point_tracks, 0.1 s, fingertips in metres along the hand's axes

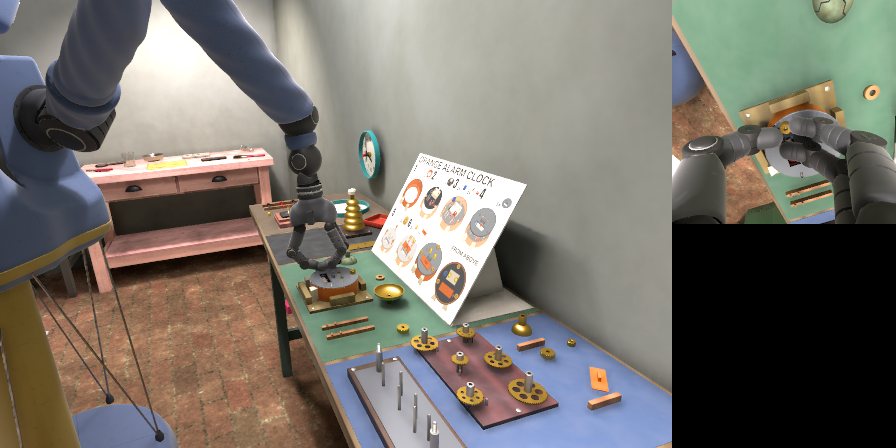R -36 108 1038, 13 96 24, 99 -10 -12, 1, tips 0 -13 158, 15 15 161, -15 6 157. Base. Camera 1281, -6 -95 -32
0: (313.1, 219.6, 1.009)
1: (315.9, 267.9, 1.039)
2: (324.4, 267.1, 1.036)
3 thumb: (0.000, -0.013, 0.158)
4 index: (0.015, 0.015, 0.161)
5 middle: (-0.015, 0.006, 0.157)
base: (0.000, 0.000, 0.000)

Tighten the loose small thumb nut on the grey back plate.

0: (313.8, 219.8, 1.009)
1: (316.7, 268.3, 1.037)
2: (324.9, 267.1, 1.037)
3 thumb: (0.000, -0.014, 0.158)
